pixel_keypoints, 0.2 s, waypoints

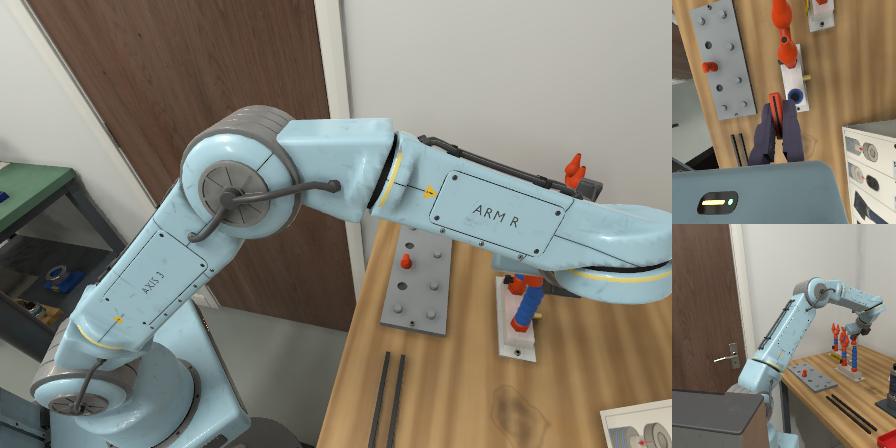R 297 59 487, 27 18 95, 95 10 -29, 9. Camera 633, -12 -72 -69

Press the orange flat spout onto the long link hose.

R740548500697558498713561503
